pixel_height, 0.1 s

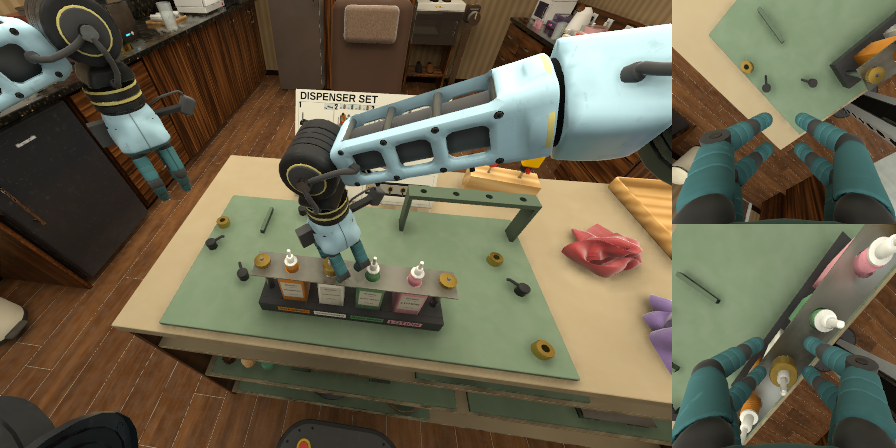R 8 386 263, 14 99 7, 50 -1 -87, 41, tips 18 -28 131, 19 28 131, -19 29 131, -19 -28 131. L -291 289 355, 0 100 0, 67 0 -74, 23, tips 19 19 131, 19 -20 131, -19 -20 131, -19 20 131. Base. Camera 548, 0 74 67, 100 0 0

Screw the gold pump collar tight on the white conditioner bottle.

R335254162501429501499t500500500i500500500m500500500r500500500 L169182259500500500500t500500500i500500500m500499500r500500500 B500500500
